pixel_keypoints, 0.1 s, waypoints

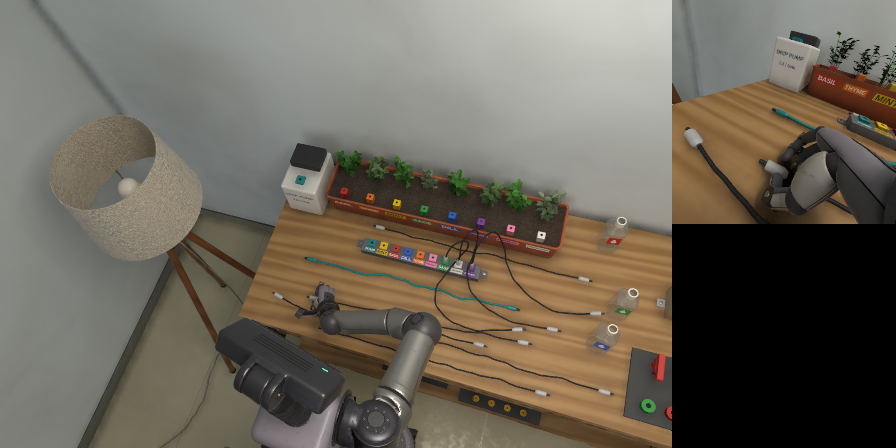R -66 229 1762, -40 27 88, 27 -88 39, 10, tips 15 23 90, 15 55 91, 6 36 62, -8 34 55. Base. Camera 2460, -15 -44 -89

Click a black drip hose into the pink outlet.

R493600505477615506479605504t500504499i500494498m499500500r500500500 B500500500
